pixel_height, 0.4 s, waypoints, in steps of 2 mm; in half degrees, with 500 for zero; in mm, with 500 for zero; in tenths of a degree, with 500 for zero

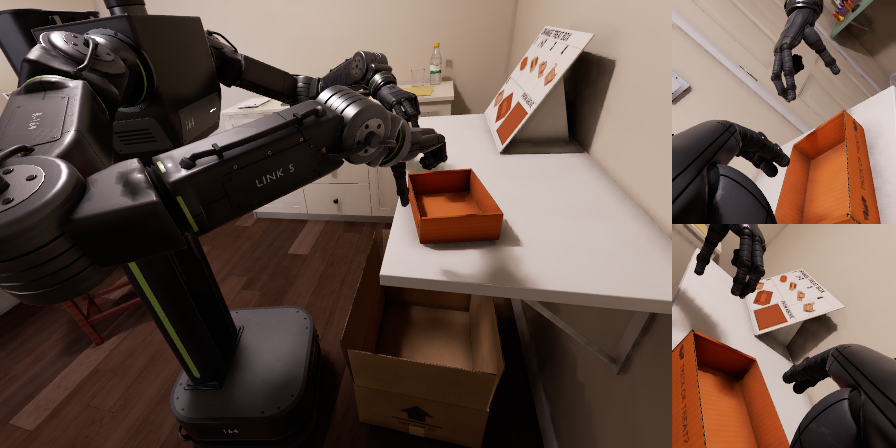R 108 221 473, 30 92 23, 63 -38 68, 81, tips 13 -11 103, 20 89 104, 6 89 105, -8 34 55, -18 32 50. L 118 221 693, 20 92 -33, -30 37 88, 70, tips 12 2 104, 20 -80 106, 5 -81 105, -8 -34 56, -18 -33 50. Base. Camera 1169, -7 52 85, 99 13 0

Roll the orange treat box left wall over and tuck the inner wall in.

R418176474t500500500i501500500m500500500r500500500l500500500 L401135475500500500499t500500500i500500500m500500500r500500500l500500500 B500500500
